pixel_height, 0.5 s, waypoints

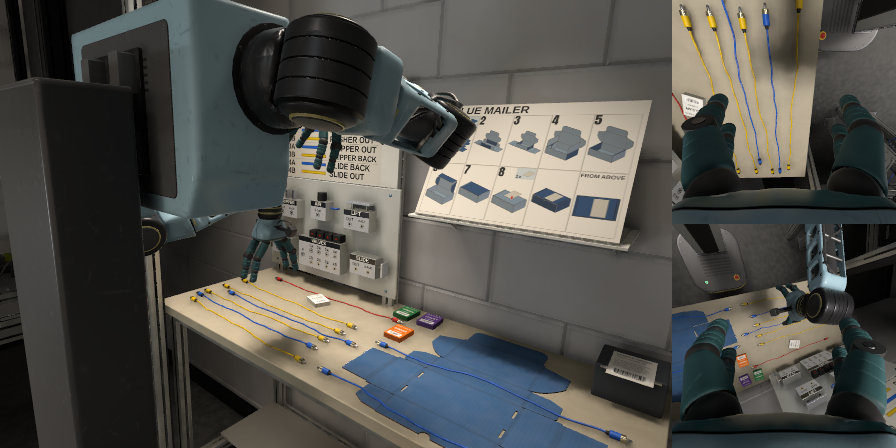R -59 37 922, -40 91 13, -56 -35 75, 112, tips 19 -66 131, 19 66 131, -19 66 131, -19 -66 131. L -157 333 999, 0 100 0, -69 0 -73, 112, tips 19 66 131, 19 -66 131, -19 -66 131, -19 66 131. Base. Camera 520, 0 21 98, 100 -2 0

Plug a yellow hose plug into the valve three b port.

R331240285477586502500t500500500i500500500m500500500r500500500 L269269187t500500500i500500500r500500500
